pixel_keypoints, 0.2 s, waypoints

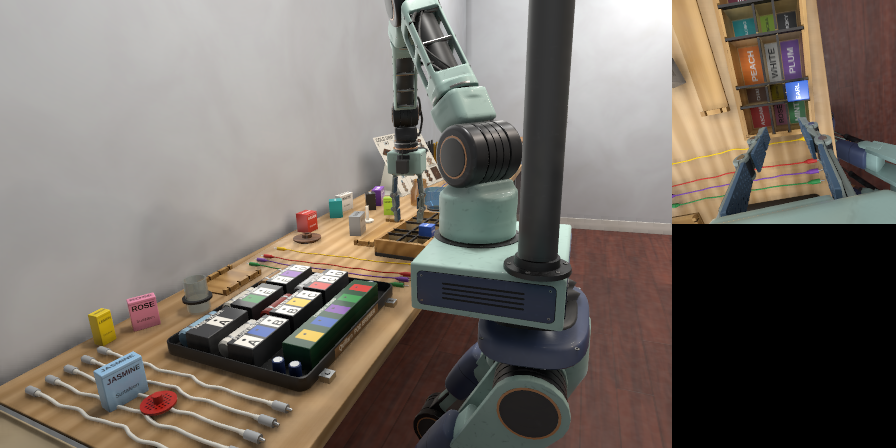R 207 -29 1297, 8 95 31, 90 6 -43, 53. Base. Camera 1235, -7 -96 -28

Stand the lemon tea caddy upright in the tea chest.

R551427475541490474566490480 B500500500
